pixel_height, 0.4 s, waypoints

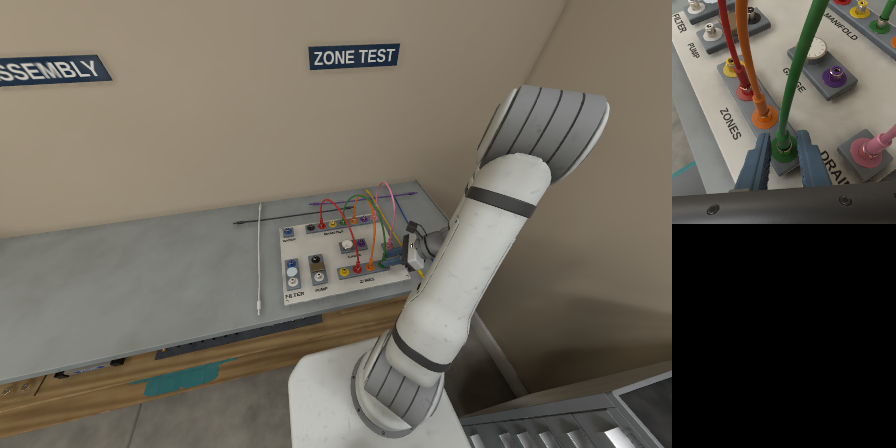R 168 615 433, -69 70 20, 27 -1 96, 24. Base. Head -13 46. Camera 675, 0 72 70, 100 0 0

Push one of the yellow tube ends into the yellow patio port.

R389257069500500500504 B500500500
